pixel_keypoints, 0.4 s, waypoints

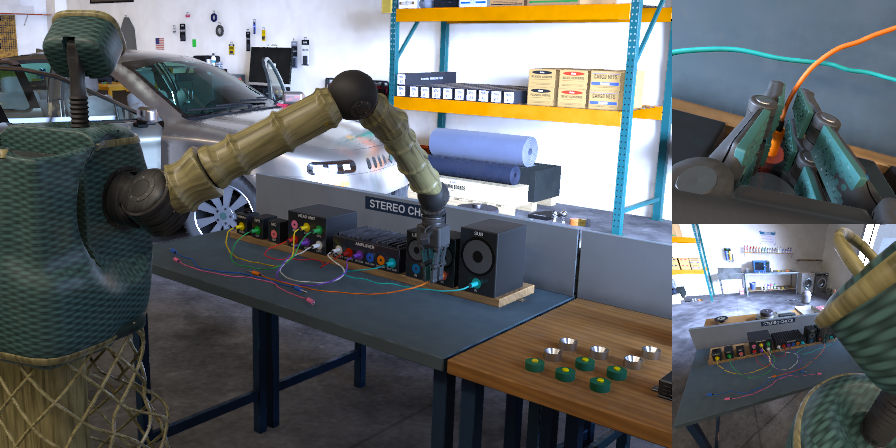R 275 143 2295, 3 97 26, -74 -15 65, 11. Camera 711, 1 -98 -22

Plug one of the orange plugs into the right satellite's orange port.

R595513500603576497588571503
